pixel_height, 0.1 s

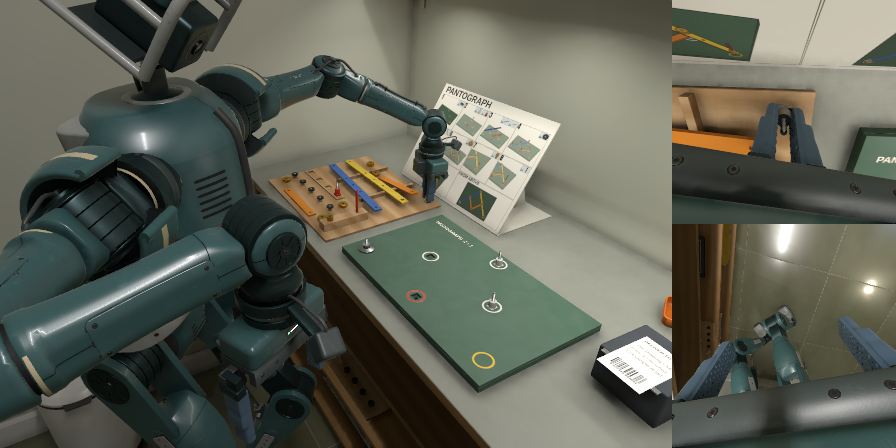R -73 445 376, -1 100 0, -58 0 -82, 110. L 238 648 1213, 0 100 0, 28 0 -96, 14. Base. Camera 676, -2 52 86, 100 3 0

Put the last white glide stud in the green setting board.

L427192036500500500486 B500500500
